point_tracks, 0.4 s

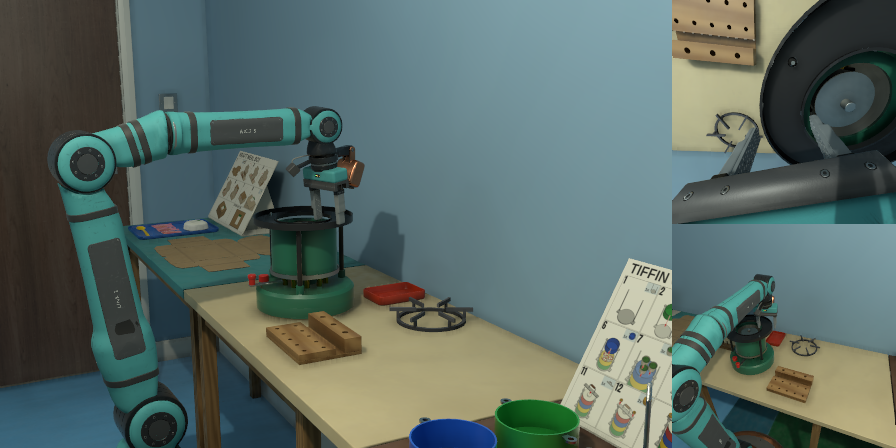R -17 -18 1941, 9 96 28, -68 -14 72, 70. Camera 614, -2 -98 -20
0: (323.4, 167.1, 1.908)
1: (340.8, 218.0, 1.909)
2: (315.7, 213.0, 1.973)

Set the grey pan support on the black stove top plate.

0: (337.6, 148.8, 1.880)
1: (356.2, 200.1, 1.883)
2: (331.4, 195.4, 1.949)
